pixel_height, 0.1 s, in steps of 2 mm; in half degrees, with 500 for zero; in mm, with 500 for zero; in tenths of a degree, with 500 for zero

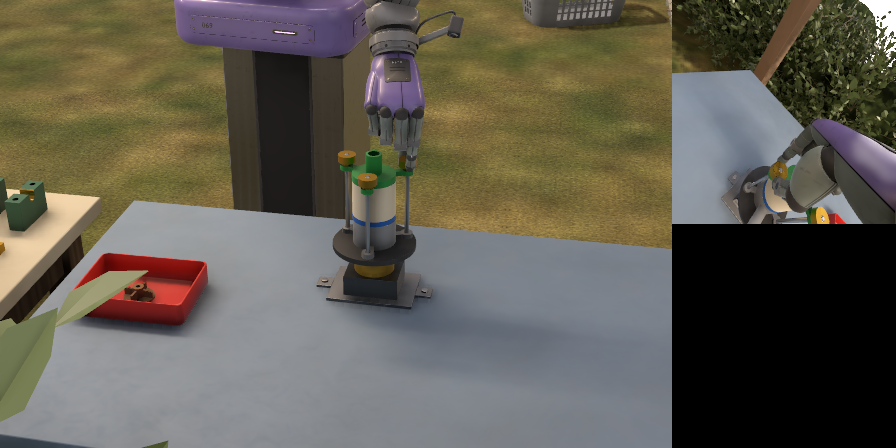R 86 561 1243, 1 100 0, 0 0 -100, 0, tips 11 32 121, 17 63 123, 7 32 71, -8 28 65, -17 31 57. Base. Camera 1561, -1 47 88, 100 2 0

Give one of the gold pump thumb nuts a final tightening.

R406156500500526501499t512534482i505463483m500501498r500501497l500500500 B500500500
